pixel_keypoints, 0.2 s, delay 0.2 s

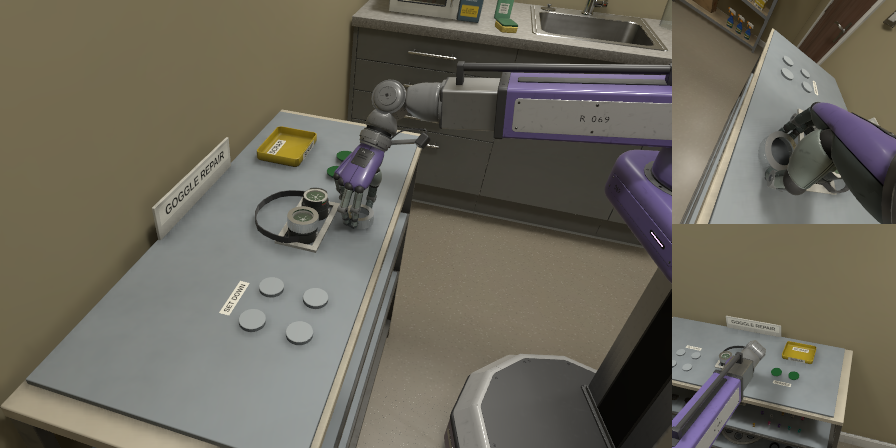R 49 -23 1018, -4 80 60, -57 47 -67, 52, tips 15 14 122, 23 81 123, 6 82 123, -8 29 65, -17 31 57. Base. Camera 1467, 5 -80 -60

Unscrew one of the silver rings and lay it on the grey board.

R527408502533471504512498500t500498500i500502500m500502500r499500500 B500500500
